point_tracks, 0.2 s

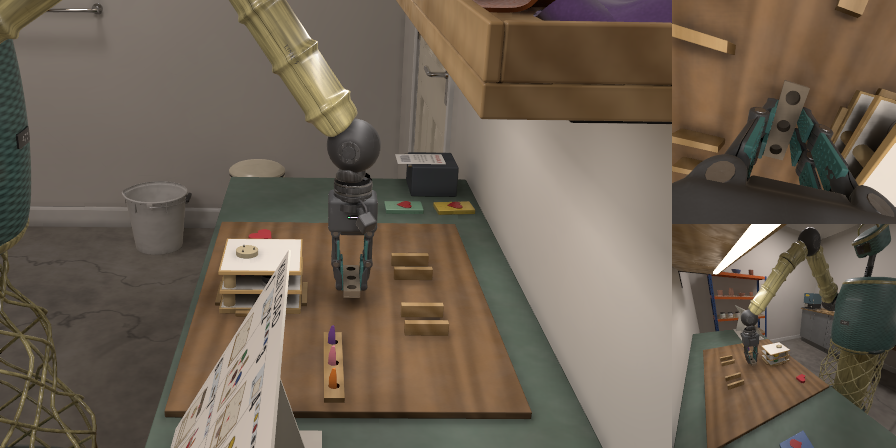R 27 87 1383, -1 92 38, -100 -1 -1, 28. Base. Camera 660, 2 -93 -38
0: (351.6, 208.7, 1.337)
1: (364.2, 273.7, 1.383)
2: (336.6, 273.5, 1.383)
base: (0.000, 0.000, 0.000)

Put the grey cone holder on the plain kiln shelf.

0: (340.9, 184.3, 1.322)
1: (352.3, 250.8, 1.368)
2: (327.8, 250.7, 1.368)
